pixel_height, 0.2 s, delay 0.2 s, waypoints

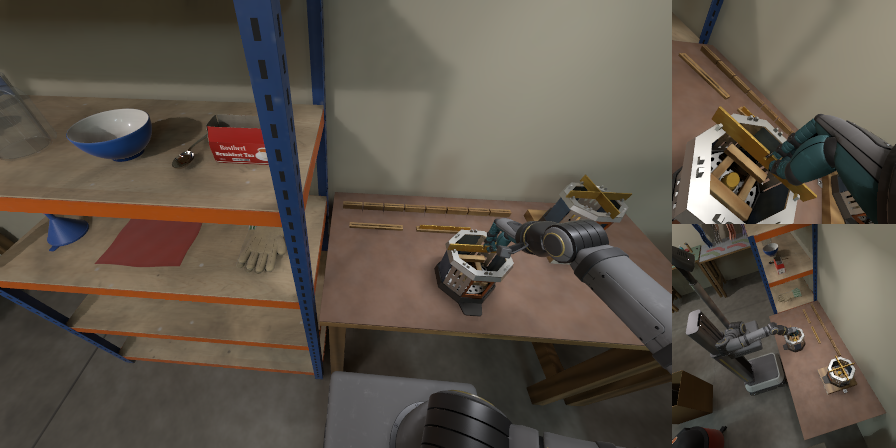R 371 515 405, -5 99 11, 7 -11 99, 0, tips 13 32 104, 18 43 106, 3 44 105. Base. Camera 668, 0 73 68, 100 0 0

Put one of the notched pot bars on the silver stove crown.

R489244155500500500500t500499500i500502500m500502500 B500501500
